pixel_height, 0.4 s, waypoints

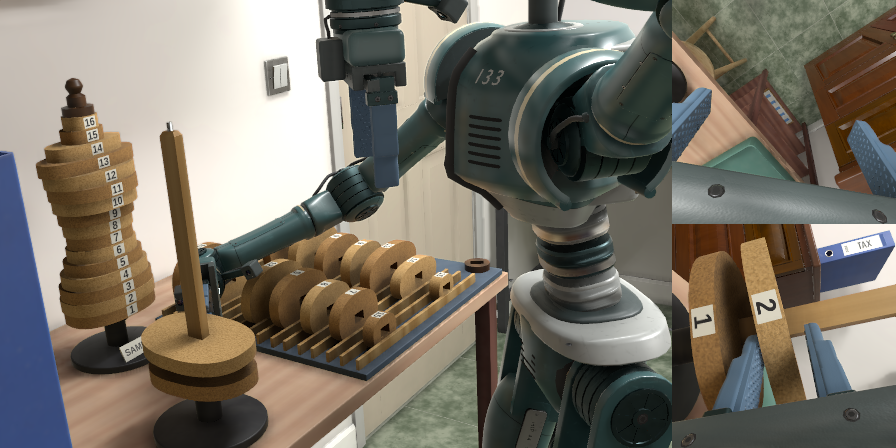R -236 503 1141, 14 1 -99, 0 -100 -1, 33. L 22 186 767, 0 100 0, 13 0 -99, 110. Base. Camera 654, -2 31 95, 100 8 0

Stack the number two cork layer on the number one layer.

R205316151500500500499 L374156469 B500500500
